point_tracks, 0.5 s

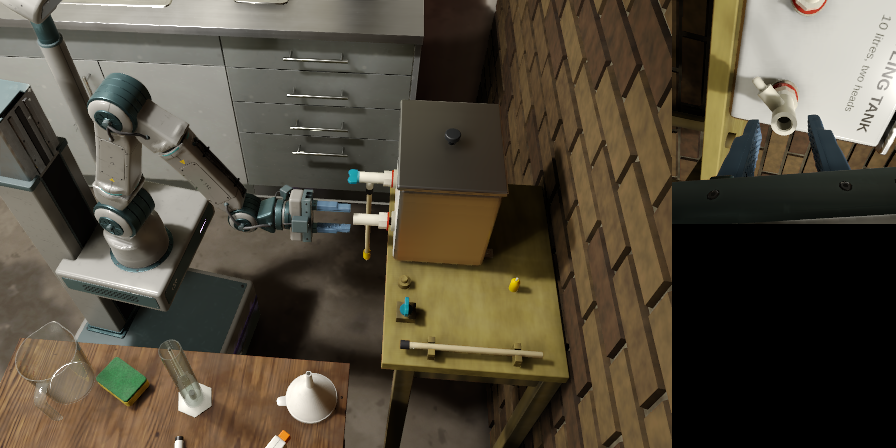R 20 -13 1376, 100 5 -7, 0 -83 -56, 42. Base. Camera 2021, -2 -61 -80
0: (290.4, 214.3, 1.384)
1: (344.0, 228.7, 1.393)
2: (344.4, 205.3, 1.358)
base: (0.000, 0.000, 0.000)

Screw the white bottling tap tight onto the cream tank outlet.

0: (295.9, 214.4, 1.383)
1: (349.4, 229.1, 1.392)
2: (350.0, 205.7, 1.357)
